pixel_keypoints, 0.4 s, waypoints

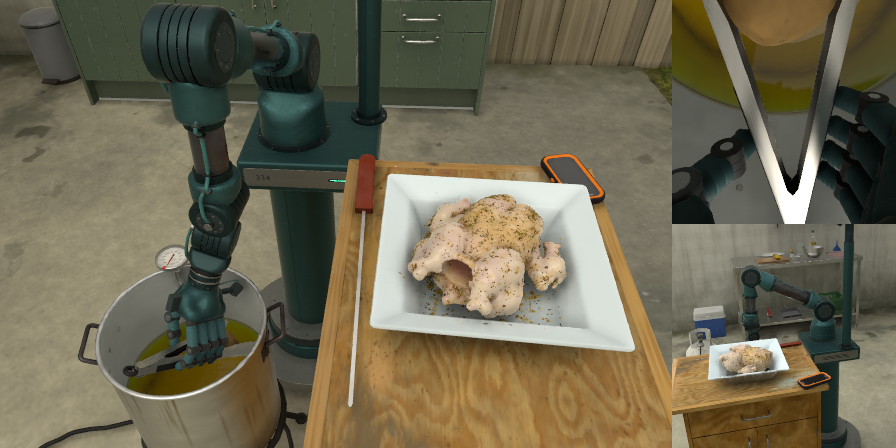R -295 243 1082, -31 91 28, 76 42 -50, 48, tips 0 -30 144, 35 41 147, 12 38 147, -12 35 146, -35 33 146. Camera 1534, -3 -74 -67

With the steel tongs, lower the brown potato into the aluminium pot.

R367617517344684514361706521t500523493i500491499m500489498r500490498l500491498
